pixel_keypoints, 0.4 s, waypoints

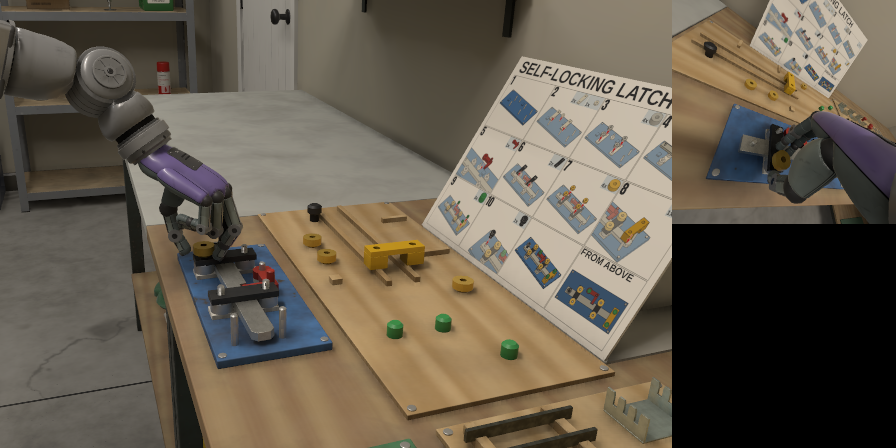R -169 28 858, -4 94 34, 100 6 -5, 30, tips 15 25 122, 24 70 123, 6 70 123, -9 32 78, -18 32 69. Base. Camera 376, 3 -94 -35

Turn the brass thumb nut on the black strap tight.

R364394497351538480383527515t500500500i500500500m500500500r500500500l500501501 B500500499
